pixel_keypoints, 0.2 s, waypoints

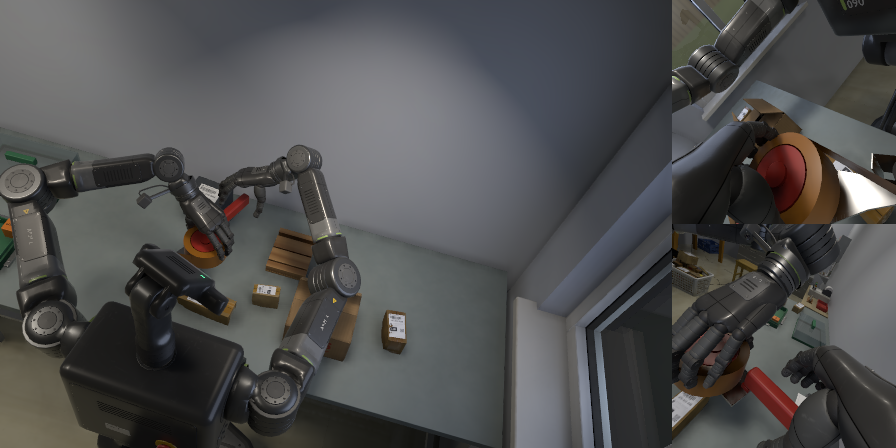R -249 -46 1427, -38 72 58, -92 -38 -14, 77, tips 15 1 125, 21 93 125, 4 93 125, -12 94 121, -27 94 108. L -328 48 1376, -11 65 76, -82 -48 30, 96, tips 1 17 119, 22 -108 121, 3 -107 123, -16 -98 121, -33 -87 110. Base. Camera 1387, 16 -61 -77

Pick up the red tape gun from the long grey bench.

R417419500422484500385461500t500500500i500499500m500499500l500502500 L369484494357516494389549493t500464507i499514503m500512501r502516501l500499500 B500500500
